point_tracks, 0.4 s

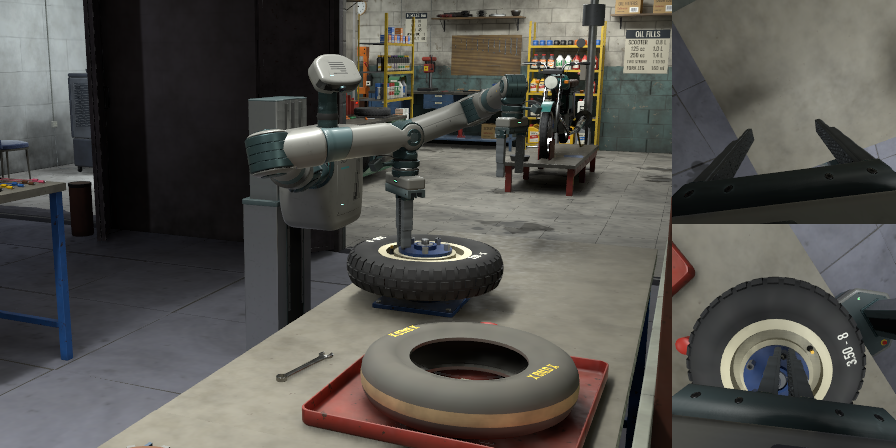R 166 44 1979, 0 98 20, -35 -19 92, 12. L 537 -163 2499, -1 98 19, -62 15 -77, 114. Base. Camera 1354, 0 -98 -20
0: (403.7, 192.5, 1.955)
1: (405.8, 242.3, 1.964)
2: (400.2, 239.5, 1.994)
10: (510.6, 131.3, 2.475)
11: (498.7, 172.4, 2.447)
12: (518.4, 168.2, 2.550)
base: (0.000, 0.000, 0.000)

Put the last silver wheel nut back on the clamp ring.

0: (403.1, 192.4, 1.955)
1: (400.3, 241.6, 1.971)
2: (404.7, 240.1, 1.987)
10: (510.6, 131.3, 2.475)
11: (498.7, 172.5, 2.447)
12: (518.3, 168.2, 2.550)
